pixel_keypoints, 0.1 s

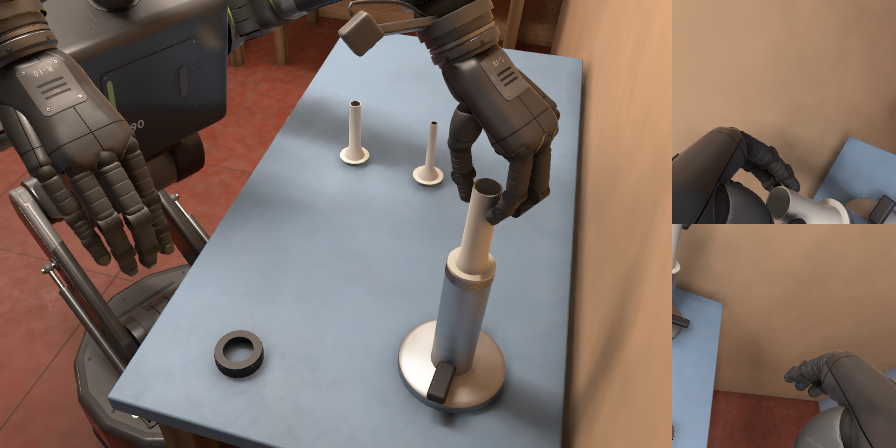R -185 -11 539, 1 73 69, 71 48 -52, 96, tips 15 -12 123, 21 106 124, 4 106 125, -13 107 122, -28 104 102. L 142 -22 594, 1 73 68, -71 -47 52, 19, tips 15 -27 124, 24 -61 125, 7 -61 126, -10 -43 56, -22 -42 51. Base. Camera 663, -1 -73 -68

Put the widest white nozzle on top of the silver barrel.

R243295500 L670298501638456495660474508t500491498i499504499m500505498r500500500l501500500 B500500500
